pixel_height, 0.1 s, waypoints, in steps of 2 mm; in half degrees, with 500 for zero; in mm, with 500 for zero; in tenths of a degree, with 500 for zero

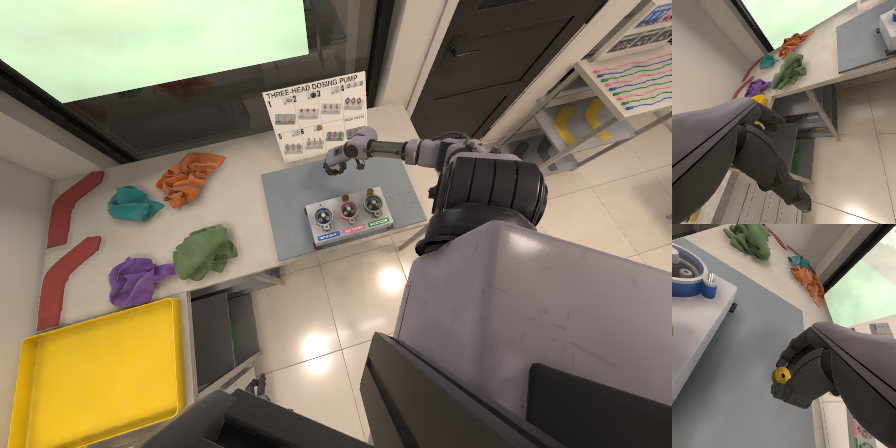R -3 848 516, 1 100 1, -100 1 2, 20, tips 15 30 124, 22 65 125, 5 64 125, -12 43 56, -28 40 51. L -164 710 -249, 0 100 0, 78 0 -63, 96, tips 15 12 123, 26 -105 124, 5 -106 125, -16 -106 122, -40 -102 103. Base. Camera 1732, 0 95 31, 100 0 0

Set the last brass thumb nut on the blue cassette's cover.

R327185459499397500485t502515496i499492498m500492497r500500500l500500500 L273396511 B500500500
